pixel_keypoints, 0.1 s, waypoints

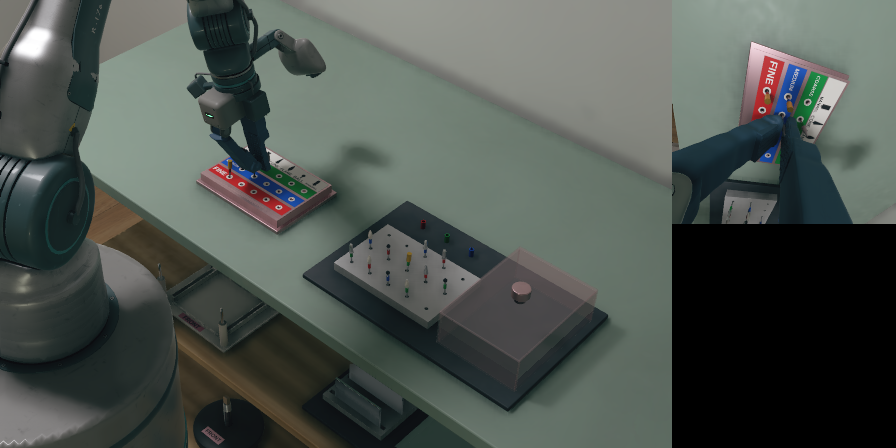R -119 -93 1710, 18 77 62, 67 -55 50, 4. Camera 1081, 1 -77 -64

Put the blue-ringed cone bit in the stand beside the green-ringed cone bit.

R404312501417415502426405500
